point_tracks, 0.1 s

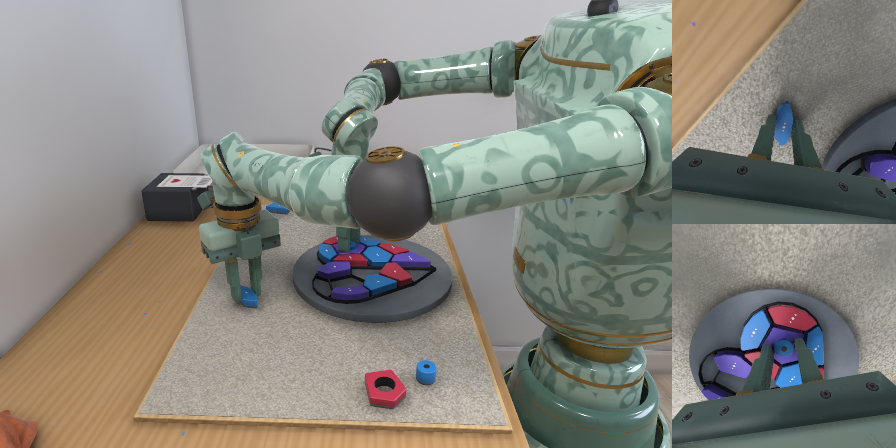R 24 29 900, 1 91 42, 50 -36 79, 30. L -144 105 793, 1 91 41, 86 -22 47, 22. Base. Camera 454, -1 -91 -41
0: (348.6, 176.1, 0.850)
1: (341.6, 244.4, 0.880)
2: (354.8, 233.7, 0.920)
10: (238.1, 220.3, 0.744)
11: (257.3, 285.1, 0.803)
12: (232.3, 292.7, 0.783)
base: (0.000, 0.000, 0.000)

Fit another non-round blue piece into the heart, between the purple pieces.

0: (348.4, 161.7, 0.841)
1: (341.3, 231.2, 0.871)
2: (354.9, 220.9, 0.910)
10: (237.7, 204.0, 0.733)
11: (250.1, 272.7, 0.788)
12: (238.1, 276.1, 0.778)
